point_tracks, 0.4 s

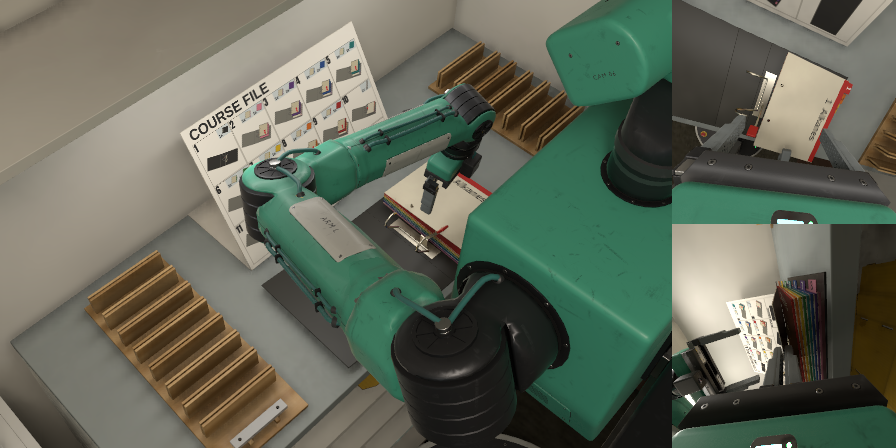R 288 6 1482, -76 -46 47, 6 67 74, 4. L 197 -71 1432, -5 51 86, 58 -68 44, 110. Base. Camera 2086, 0 -61 -79
0: (544.1, 256.6, 1.426)
1: (488.5, 222.0, 1.473)
2: (487.4, 230.5, 1.491)
10: (455.4, 144.8, 1.329)
11: (461.8, 160.6, 1.461)
12: (424.4, 208.0, 1.404)
base: (0.000, 0.000, 0.000)

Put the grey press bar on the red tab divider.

0: (556.4, 263.0, 1.414)
1: (500.1, 227.0, 1.459)
2: (498.6, 237.2, 1.481)
10: (444.5, 155.4, 1.313)
11: (444.2, 177.4, 1.436)
12: (421.8, 212.1, 1.395)
